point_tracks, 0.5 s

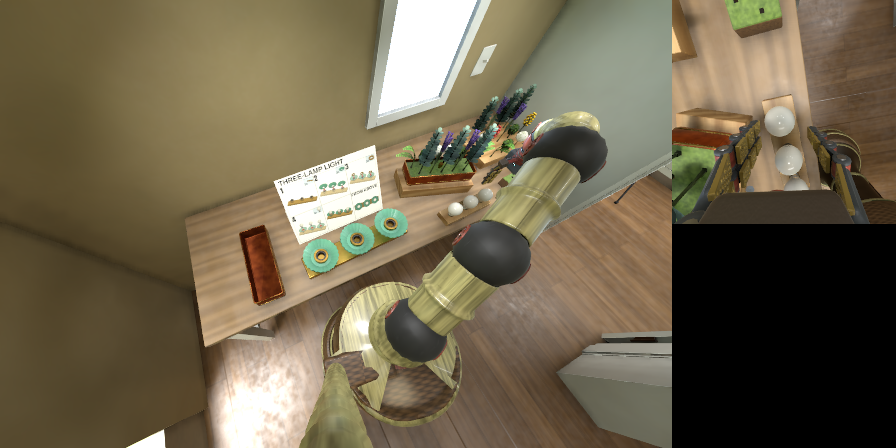R 670 -154 947, 0 47 88, 28 84 -45, 71. Base. Camera 902, 0 -47 -88
0: (513.2, 167.0, 0.842)
1: (487.0, 178.6, 0.968)
2: (500.0, 195.1, 0.927)
base: (0.000, 0.000, 0.000)

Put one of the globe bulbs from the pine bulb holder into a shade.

0: (511.9, 167.8, 0.851)
1: (486.2, 179.0, 0.978)
2: (499.3, 195.4, 0.937)
